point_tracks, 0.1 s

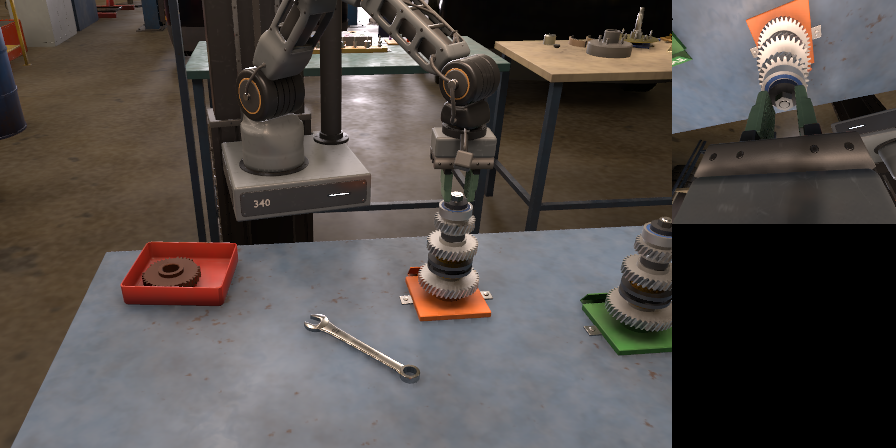R 206 -55 990, 0 88 47, -100 0 0, 26. Base. Camera 636, 0 -88 -47
0: (463.9, 121.9, 0.934)
1: (470.4, 190.2, 0.990)
2: (443.0, 190.3, 0.990)
base: (0.000, 0.000, 0.000)

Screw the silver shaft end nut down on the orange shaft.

0: (463.8, 121.9, 0.934)
1: (466.2, 190.3, 0.990)
2: (447.1, 190.4, 0.990)
